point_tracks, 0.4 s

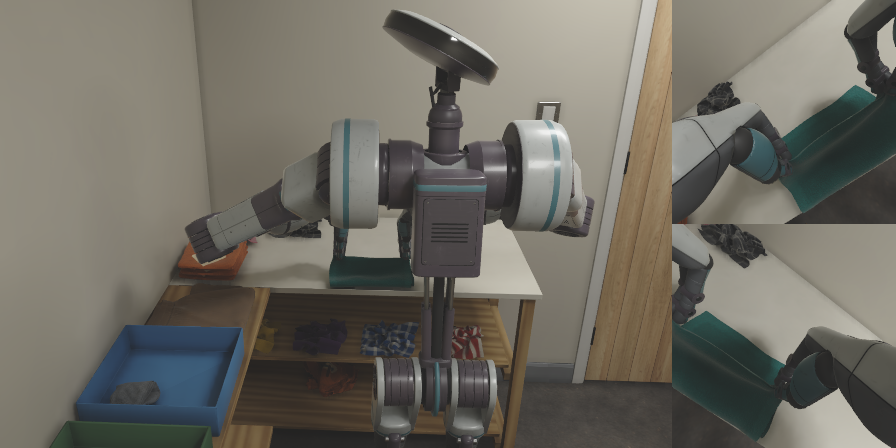R 230 96 2067, -1 99 15, -3 -15 99, 0, tips 22 46 154, 30 61 155, 8 60 154. L 14 98 2068, -1 99 14, -12 14 -98, 0, tips 20 -45 154, 27 -66 155, 6 -64 155. Base. Camera 1815, 0 -91 -41
0: (405.3, 216.3, 2.049)
1: (404.7, 252.6, 2.057)
2: (403.9, 251.4, 2.077)
3: (0.022, 0.046, 0.154)
4: (0.030, 0.061, 0.155)
5: (0.008, 0.060, 0.154)
10: (339.4, 216.8, 2.051)
11: (338.7, 253.1, 2.058)
12: (339.4, 252.0, 2.078)
13: (0.020, -0.045, 0.154)
14: (0.027, -0.066, 0.155)
15: (0.006, -0.064, 0.155)
base: (0.000, 0.000, 0.000)

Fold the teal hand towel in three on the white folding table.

0: (404.4, 217.1, 2.081)
1: (404.1, 253.0, 2.082)
2: (403.2, 252.2, 2.102)
3: (0.026, 0.080, 0.139)
4: (0.028, 0.039, 0.144)
5: (0.007, 0.050, 0.148)
10: (339.9, 217.6, 2.083)
11: (338.9, 253.5, 2.084)
12: (339.5, 252.8, 2.104)
13: (0.025, -0.082, 0.139)
14: (0.029, -0.043, 0.144)
15: (0.007, -0.052, 0.148)
